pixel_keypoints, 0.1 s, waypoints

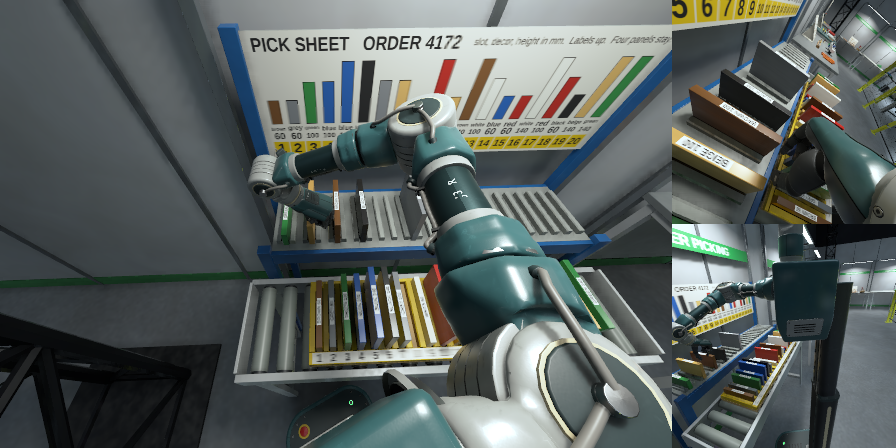R -47 -12 701, -1 53 85, 100 -2 3, 14, tips 15 26 125, 15 68 125, 6 43 74, -10 40 66, -21 39 60. Base. Head -26 52. Camera 1578, 0 -61 -79

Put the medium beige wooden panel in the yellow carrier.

R470420582470463567478464566t500500500i500500500m501500500r500500499l500500500 B500500500 E501499
